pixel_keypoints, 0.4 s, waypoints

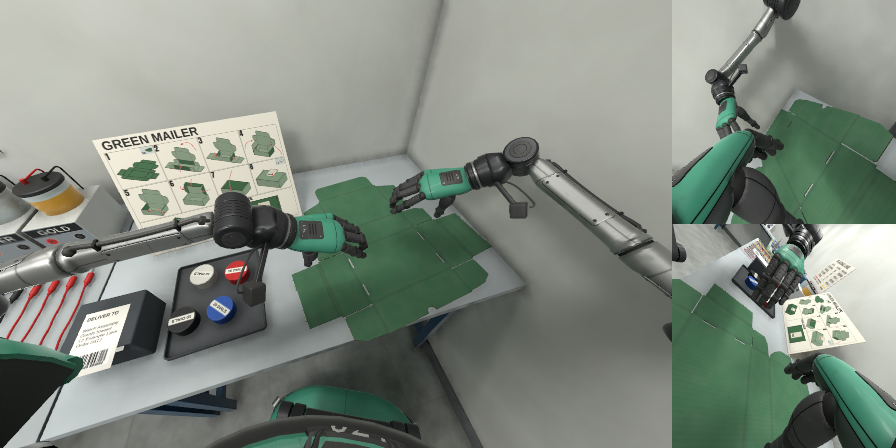R 200 -32 557, -19 46 87, -98 -12 -16, 96, tips 15 -12 123, 21 106 124, 4 106 125, -13 107 122, -28 104 102. L -3 70 468, 19 44 88, -97 22 10, 96, tips 15 12 123, 21 -106 124, 4 -106 125, -13 -107 122, -28 -104 102. Base. Head 8 42. Camera 510, -2 -67 -75

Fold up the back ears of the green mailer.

R598476608593513587553506591t500500500i500500500r500500500 L487556635475584604524571608 B500500500
